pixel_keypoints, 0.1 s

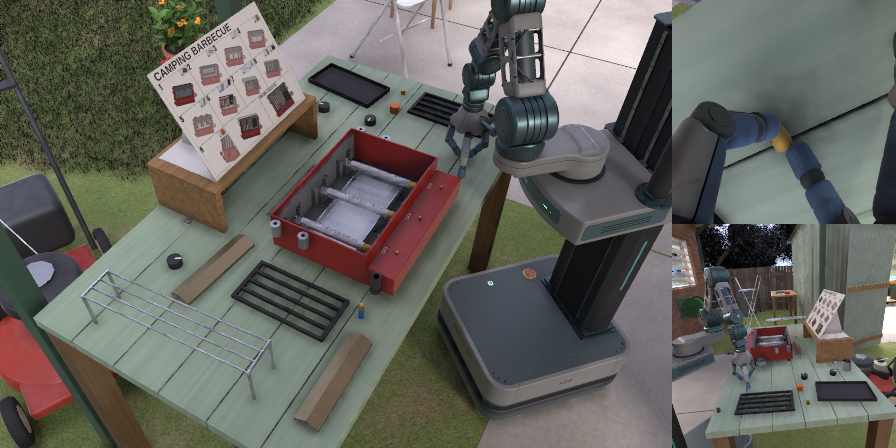R 381 -214 1783, 1 70 72, -97 -16 17, 14, tips 0 -17 157, 107 0 151, 0 16 157, -107 0 151. Base. Camera 1167, -1 -69 -72

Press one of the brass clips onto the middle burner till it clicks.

R634346503630395504624394502t500503499i503500498m500496499r498500499 B500500500
